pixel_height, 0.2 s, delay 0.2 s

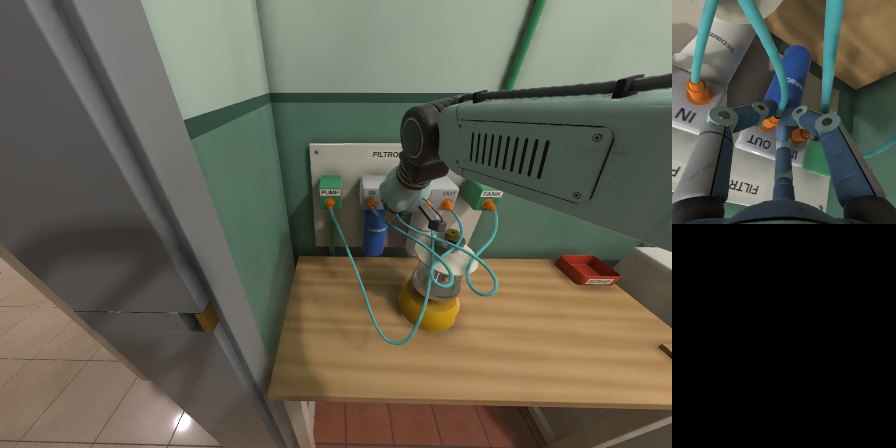R 131 273 445, 0 83 56, -100 -1 1, 8, tips 0 -16 146, 0 3 142, -15 7 146. Base. Camera 523, 0 57 82, 100 0 0

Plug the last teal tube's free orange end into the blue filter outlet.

R391210250500500500492t500511494i498491496m501497499 B500500500
